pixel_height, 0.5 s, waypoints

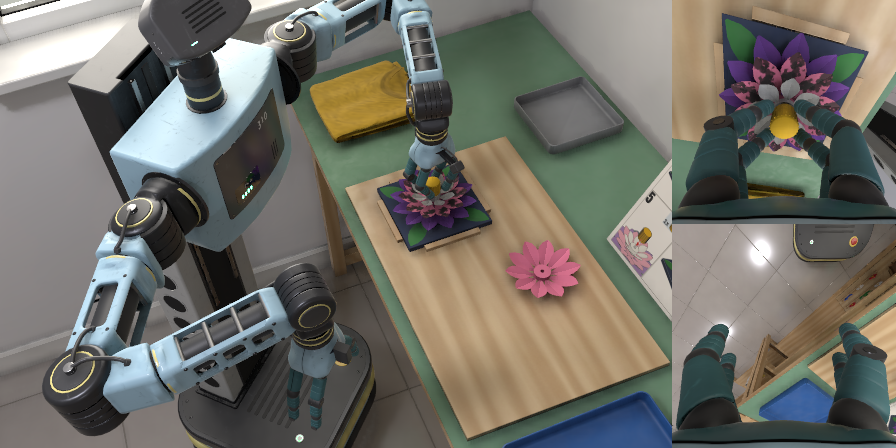R -128 1053 592, 0 100 0, 44 0 90, 112, tips 19 -66 131, 19 66 131, -19 66 131, -19 -66 131. L 73 1166 1086, 0 100 0, -86 0 -51, 20, tips 19 18 131, 19 -18 131, -19 -18 131, -19 18 131. Base. Camera 1250, -8 76 65, 99 10 0

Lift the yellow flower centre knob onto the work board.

R323379197500500500500 L432183084500652500501i500500500m500500500r500500500 B500500500
